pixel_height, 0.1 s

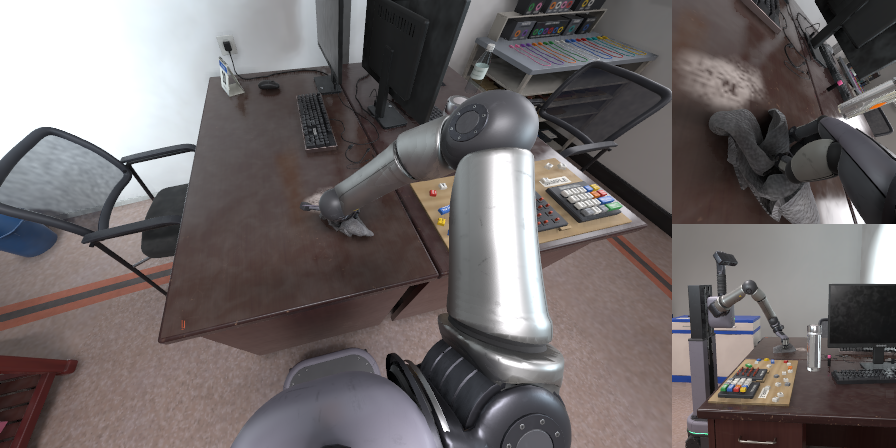R 29 551 402, -1 100 -1, 46 1 89, 0, tips 15 41 101, 20 48 105, 3 45 104, -10 42 103. Base. Camera 572, 0 82 57, 100 0 0

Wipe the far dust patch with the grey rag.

R341206011501453499500t502517491i496485493m501494497r500501500 B500500500
